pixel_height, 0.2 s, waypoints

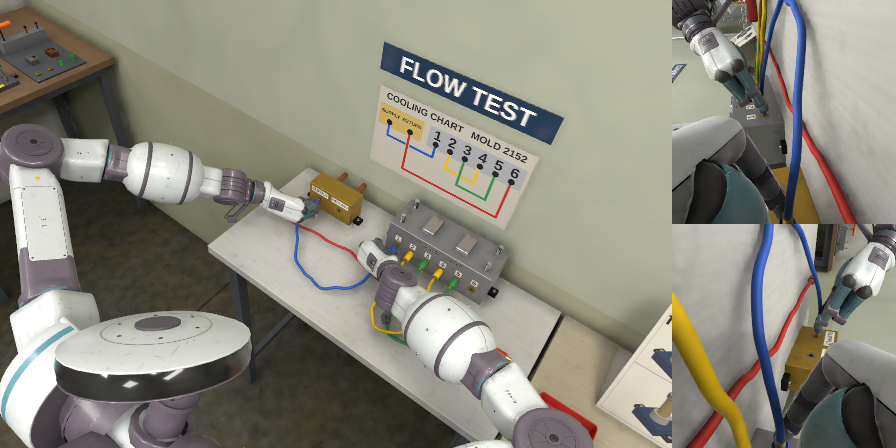R 217 1034 853, 54 48 69, -79 1 61, 1, tips 21 42 153, 25 72 156, 9 56 79. L -1 1032 1012, 57 48 66, -78 7 62, 1, tips 21 -43 153, 24 -73 155, 9 -56 79. Base. Camera 1080, 5 74 67, 100 -7 0

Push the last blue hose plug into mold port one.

R389250046500500500499t502522493i503478492m500500500 L308205047500500500499t501486496i502513496m500500499 B500500500
